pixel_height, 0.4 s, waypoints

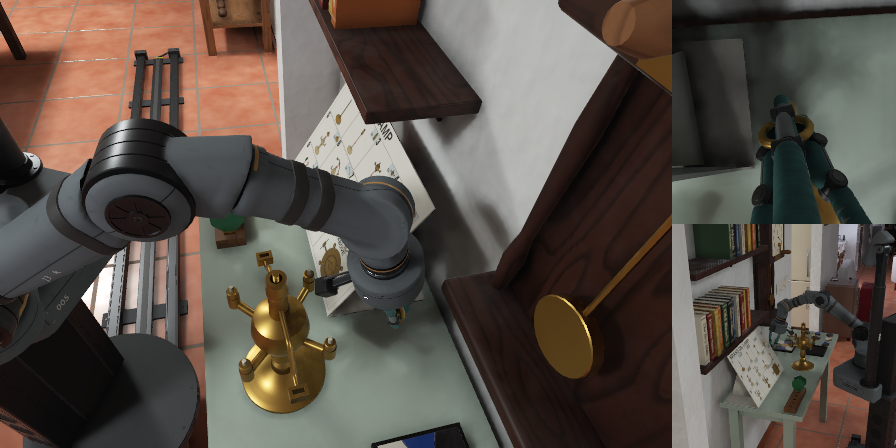R 132 640 379, 23 96 17, 79 -8 -61, 21. Base. Camera 726, 4 75 66, 100 -5 0

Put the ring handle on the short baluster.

R363259214497511508489
